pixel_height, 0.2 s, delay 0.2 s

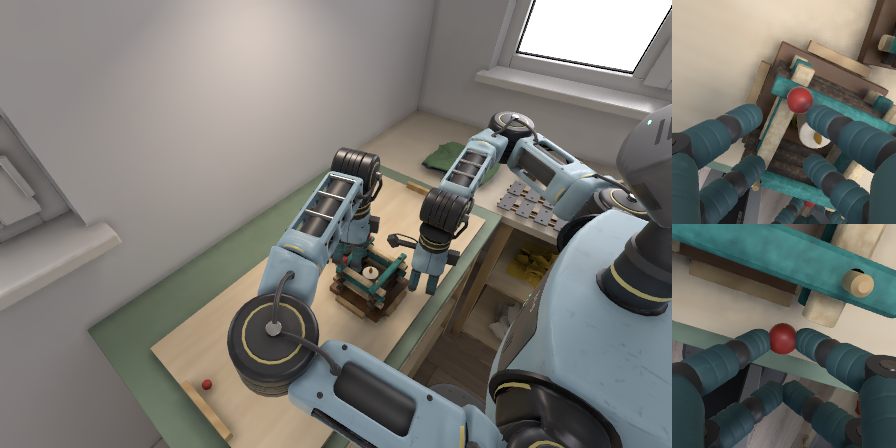R 190 604 442, 0 100 0, 35 0 94, 12, tips 19 -15 130, 19 13 131, -19 5 128, -19 -7 128. L 31 527 455, 0 100 0, 29 0 96, 25, tips 19 21 131, 19 -21 131, -19 -20 131, -19 21 131. Base. Camera 681, 0 69 73, 100 1 0

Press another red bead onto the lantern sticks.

R416250158500493499488t500509497i500486494m500494497r500506497 L349266134500500500499t500500500i500499500m500501500r500500500 B500500500
